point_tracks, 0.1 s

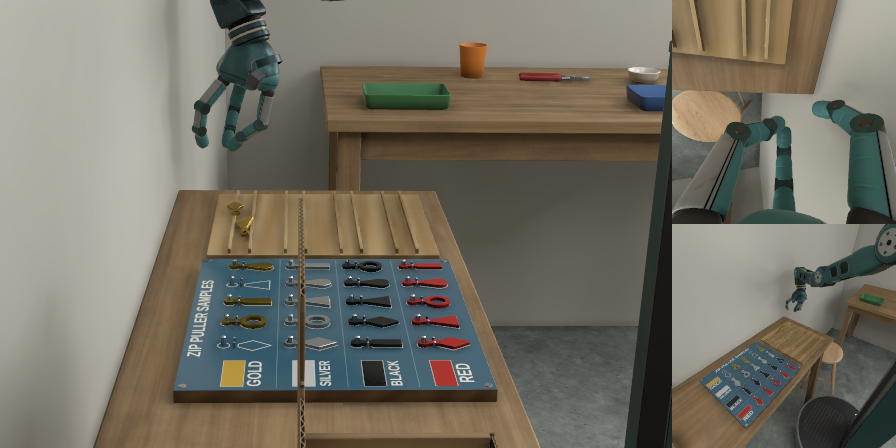R -165 -129 1677, -29 91 29, -90 -36 25, 25, tips 0 -8 152, 40 23 153, -8 5 152. Base. Camera 1302, 2 -95 -33
0: (248.8, 64.9, 1.643)
1: (240.9, 144.3, 1.671)
2: (215.3, 134.3, 1.683)
3: (0.000, -0.008, 0.152)
4: (0.040, 0.023, 0.153)
5: (-0.008, 0.005, 0.152)
base: (0.000, 0.000, 0.000)

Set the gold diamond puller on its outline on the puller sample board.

0: (246.4, 67.6, 1.628)
1: (241.0, 148.2, 1.654)
2: (221.5, 139.0, 1.678)
3: (0.000, -0.006, 0.152)
4: (0.040, 0.024, 0.153)
5: (-0.007, 0.004, 0.151)
